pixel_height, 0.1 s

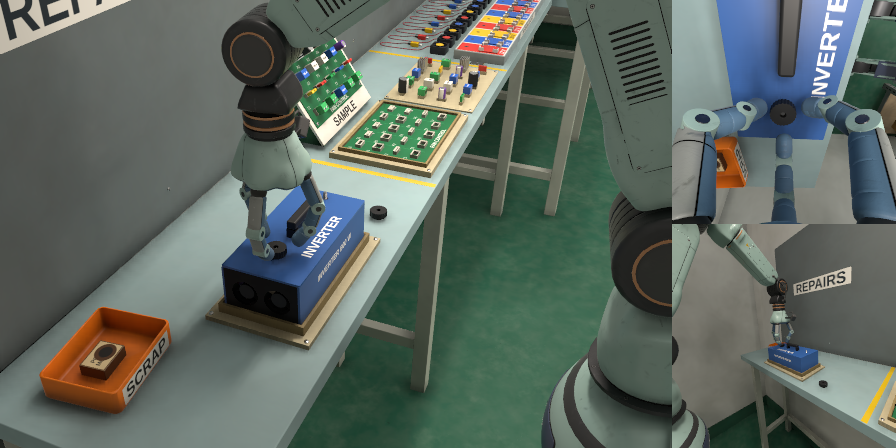R -75 504 743, 1 100 0, 65 -1 -76, 38, tips 0 -27 147, 24 14 147, -23 14 147. Base. Camera 613, 0 54 84, 100 0 0

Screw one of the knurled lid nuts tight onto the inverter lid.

R275243100500500500499t500502500i498499500m502499500 B500500500
